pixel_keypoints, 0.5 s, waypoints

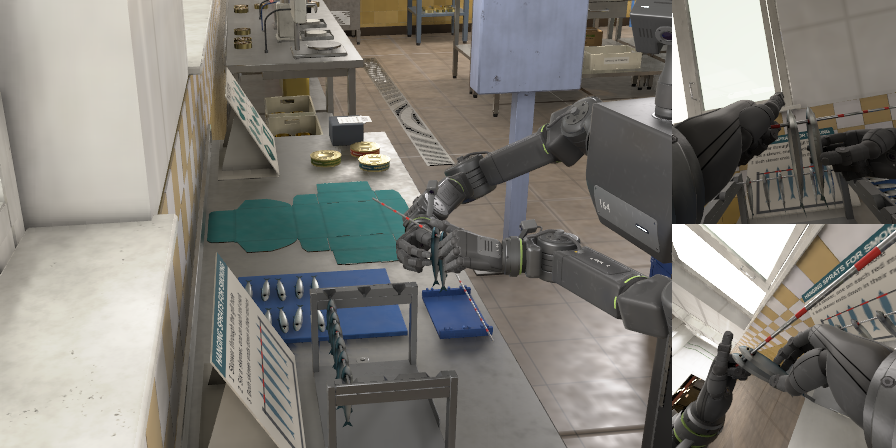R 166 55 1457, 45 32 -83, -88 27 -38, 13, tips 12 26 105, 20 51 105, 6 52 105, -9 36 47, -18 35 43. L 163 57 1413, -73 35 59, 68 48 56, 0, tips 45 -84 65, 19 -39 47, 4 -37 45, -10 -35 39, -24 -37 42. Base. Camera 890, -2 -92 -39

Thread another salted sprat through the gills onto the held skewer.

R559512500604541501586551499t500499500i500502500m500501500r500500500l500500500 L656513500599554500592545500t500500500i501499499m500499500r500499499l500500500 B500499500
